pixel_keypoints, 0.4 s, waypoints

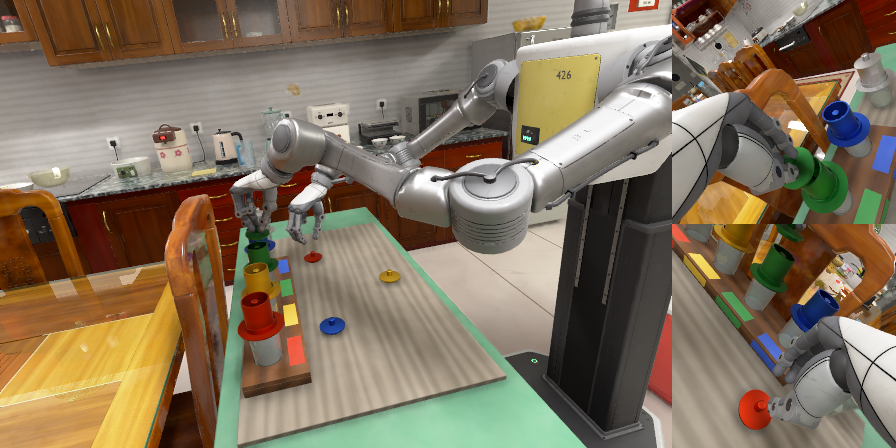R -77 36 1021, 5 94 33, -83 22 -51, 26, tips 15 30 134, 26 72 135, 7 72 135, -11 43 72. L -173 3 796, -7 89 44, 90 25 -37, 4, tips 17 -40 134, 26 -61 135, 7 -59 136, -11 -46 60. Base. Camera 485, -11 -92 -37

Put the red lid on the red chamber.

R470464513480522510469527515t500501500i500499500m500499500r500500500 L416430516420508517414505514t500489497i498506498m499505497r500501501 B500500500
